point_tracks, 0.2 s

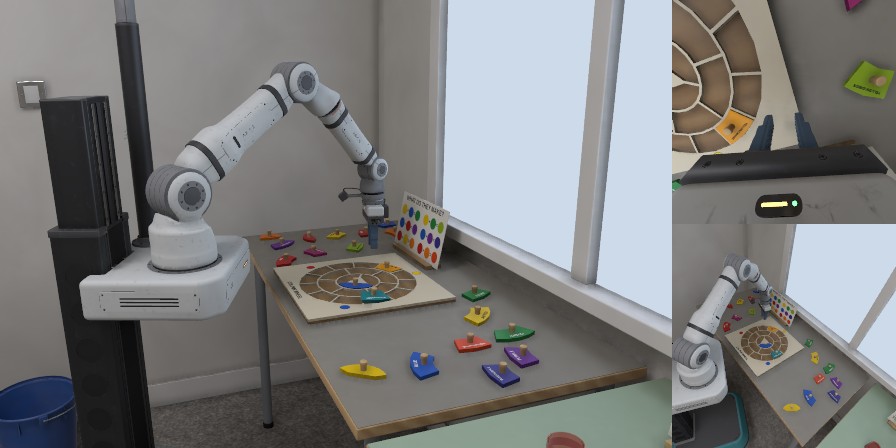R 110 56 1743, 2 97 25, -10 -25 96, 30. Base. Camera 575, -2 -96 -26
0: (371.8, 202.3, 1.713)
1: (373.3, 244.1, 1.719)
2: (370.7, 239.4, 1.768)
base: (0.000, 0.000, 0.000)

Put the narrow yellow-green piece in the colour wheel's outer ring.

0: (363.1, 198.0, 1.777)
1: (365.3, 238.2, 1.783)
2: (361.6, 233.9, 1.831)
